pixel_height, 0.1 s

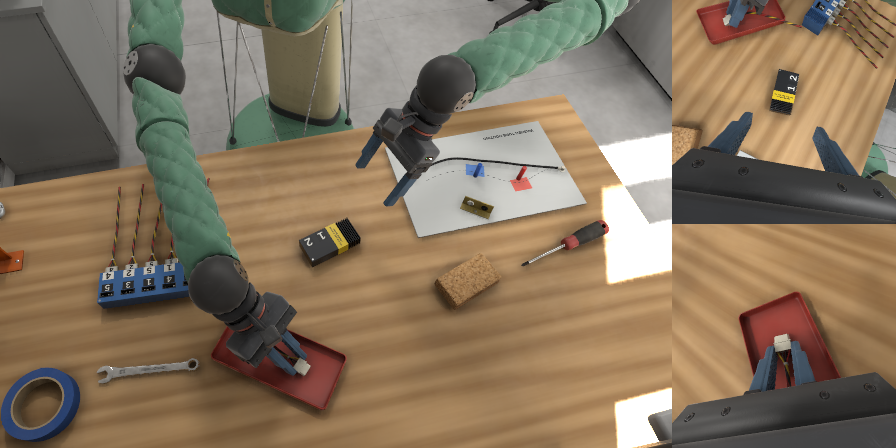R -55 841 225, 51 79 -33, -54 0 -84, 21. L 89 706 513, -44 86 -25, -50 0 87, 85. Camera 860, 2 86 51, 100 -2 0

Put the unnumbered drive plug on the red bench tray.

R294359020500500500480 L376179154500500500500
